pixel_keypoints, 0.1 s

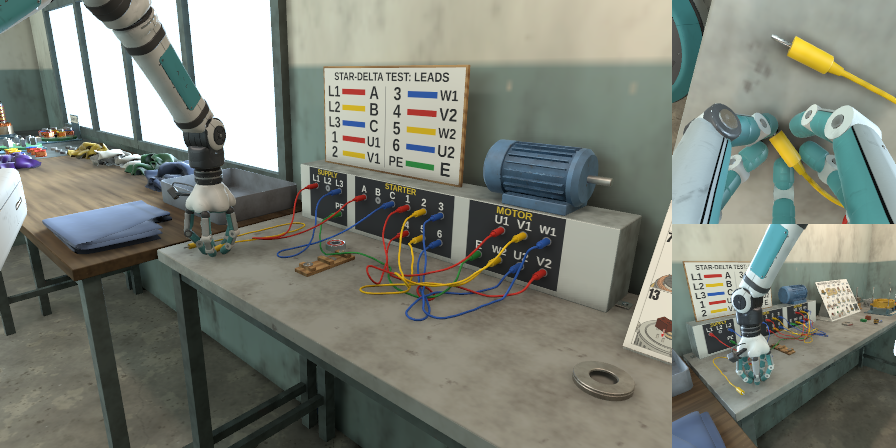R -272 51 1112, 1 95 31, 96 -9 25, 28, tips 0 -22 147, 20 -7 146, 12 17 147, -13 18 146, -21 -7 147. Camera 403, -1 -95 -31

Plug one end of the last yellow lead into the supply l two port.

R373452497369530498388527497t500505500i496502500m497496500r503497500l504502500
